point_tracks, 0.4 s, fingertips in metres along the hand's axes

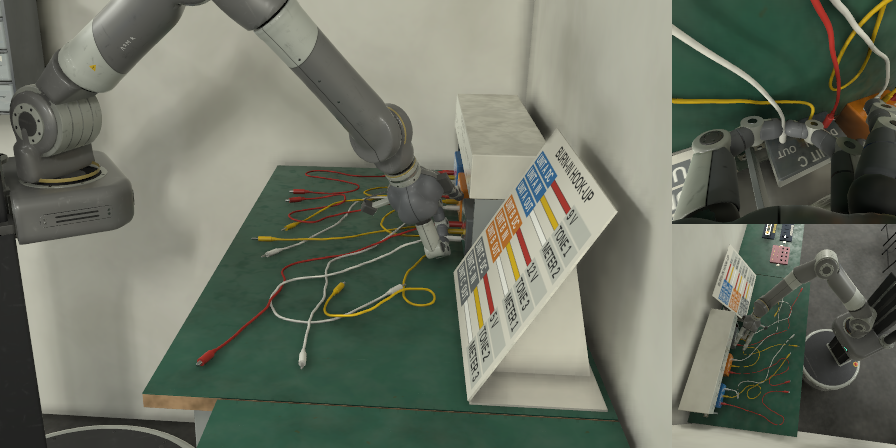R 202 33 1456, 46 66 59, 9 -70 71, 0, tips 0 -13 157, 30 109 168, 0 10 159, -30 113 166. Base. Camera 560, 0 -94 -35
0: (417.8, 196.7, 1.384)
1: (443.6, 244.4, 1.448)
2: (443.6, 236.7, 1.463)
3 thumb: (0.000, -0.013, 0.157)
4 index: (0.030, 0.109, 0.168)
5 middle: (0.000, 0.010, 0.159)
6 ring: (-0.030, 0.113, 0.166)
base: (0.000, 0.000, 0.000)

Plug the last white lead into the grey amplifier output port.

0: (418.3, 196.9, 1.384)
1: (443.8, 244.9, 1.448)
2: (443.7, 237.2, 1.462)
3 thumb: (0.000, 0.003, 0.147)
4 index: (0.030, 0.120, 0.161)
5 middle: (0.000, -0.016, 0.142)
6 ring: (-0.030, 0.125, 0.156)
